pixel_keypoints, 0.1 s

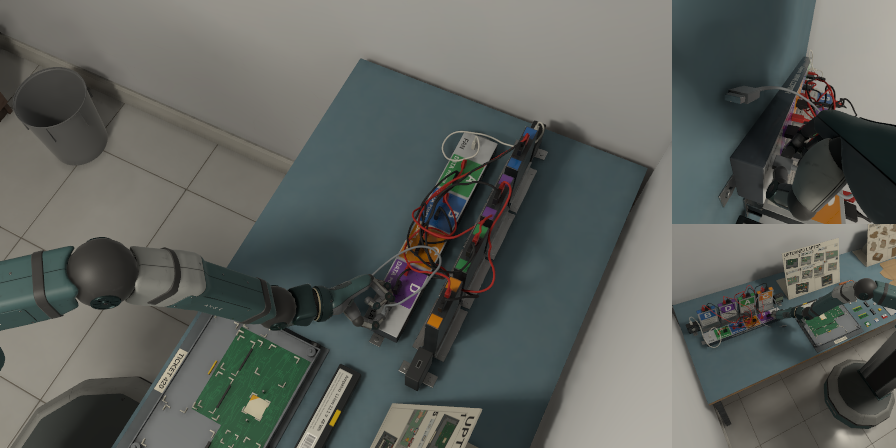R 102 173 1461, 78 57 28, 49 -82 29, 3, tips 18 34 106, 18 59 108, 7 45 63. Base. Camera 1431, -7 -44 -89

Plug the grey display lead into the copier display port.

R504583501550640501554628500t504512495i502488493m500500500 B500500500
